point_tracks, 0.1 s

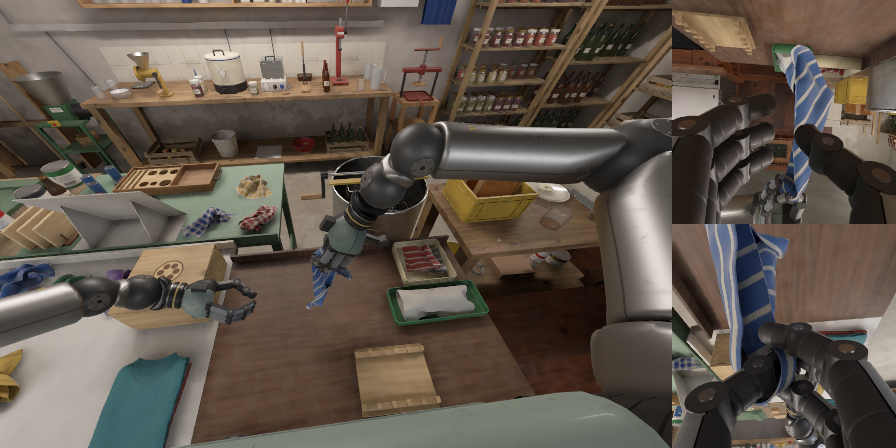R -28 86 520, -46 65 61, 11 72 -68, 0, tips 0 -4 144, 23 -8 142, 0 11 150, -23 -6 143. L -229 203 589, 91 21 36, -10 -72 69, 14, tips 0 17 145, 23 -15 147, 0 -15 146, -23 -15 146. Base. Camera 778, 0 -69 -73
0: (348.6, 227.3, 0.447)
1: (322.5, 256.6, 0.527)
2: (323.1, 263.8, 0.513)
3: (0.000, -0.004, 0.144)
4: (0.023, -0.008, 0.142)
5: (0.000, 0.011, 0.150)
6: (-0.023, -0.006, 0.143)
10: (196.2, 295.7, 0.546)
11: (248.9, 294.0, 0.601)
12: (246.8, 306.3, 0.577)
13: (0.000, 0.017, 0.145)
14: (0.023, -0.015, 0.147)
15: (0.000, -0.015, 0.146)
16: (-0.023, -0.015, 0.146)
base: (0.000, 0.000, 0.000)

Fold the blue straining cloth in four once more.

3: (0.000, 0.011, 0.136)
5: (0.000, -0.007, 0.142)
6: (-0.023, -0.008, 0.143)
10: (195.7, 295.6, 0.546)
11: (248.6, 293.1, 0.602)
12: (246.2, 307.1, 0.575)
13: (0.000, 0.020, 0.145)
14: (0.023, -0.018, 0.147)
15: (0.000, -0.018, 0.146)
16: (-0.023, -0.018, 0.146)
